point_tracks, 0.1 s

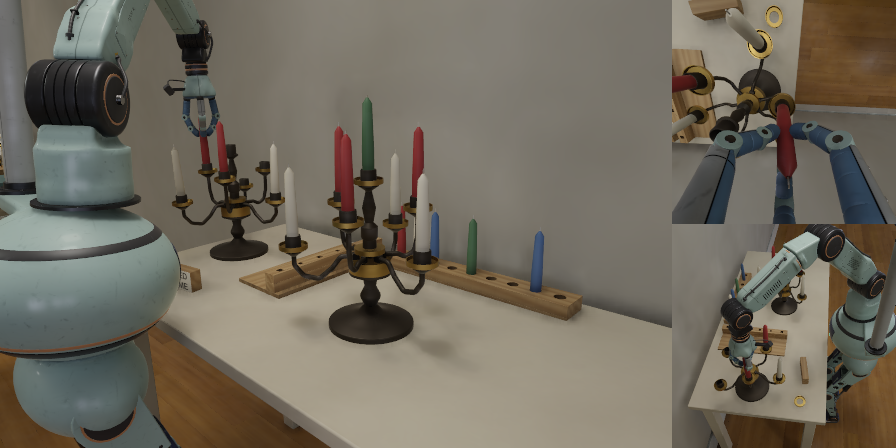R -367 -255 1420, 4 96 26, -29 -24 93, 14, tips 0 -14 146, 14 8 146, -13 8 146. Base. Camera 1172, -3 -96 -26
0: (197.4, 85.7, 1.388)
1: (202.3, 131.1, 1.404)
2: (201.7, 130.2, 1.436)
3: (0.000, -0.014, 0.146)
4: (0.014, 0.008, 0.146)
5: (-0.013, 0.008, 0.146)
base: (0.000, 0.000, 0.000)

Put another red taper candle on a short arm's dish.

0: (196.6, 87.2, 1.390)
1: (201.4, 132.4, 1.413)
2: (201.0, 131.8, 1.431)
3: (0.001, -0.005, 0.142)
4: (0.004, 0.001, 0.141)
5: (-0.006, 0.004, 0.142)
